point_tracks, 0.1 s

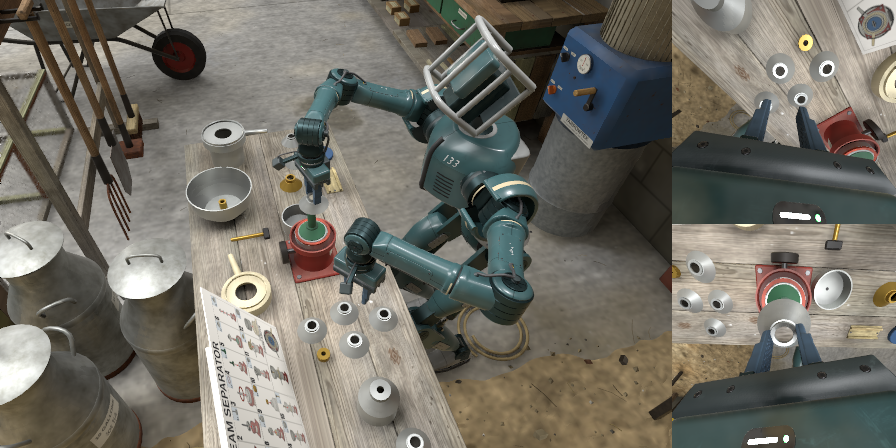R -61 -78 1241, 0 66 75, -50 -65 57, 32. L 50 166 1099, -2 68 73, -81 -44 38, 36. Base. Camera 1854, 1 -68 -74
0: (310.6, 159.7, 1.151)
1: (317.0, 199.9, 1.226)
2: (307.8, 188.0, 1.256)
10: (359.0, 261.7, 1.011)
11: (346.4, 286.9, 1.110)
12: (366.1, 298.7, 1.088)
base: (0.000, 0.000, 0.000)

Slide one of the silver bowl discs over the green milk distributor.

0: (308.2, 169.0, 1.173)
1: (313.6, 206.9, 1.250)
2: (306.2, 197.1, 1.275)
10: (359.0, 261.7, 1.011)
11: (346.4, 287.0, 1.110)
12: (366.1, 298.7, 1.088)
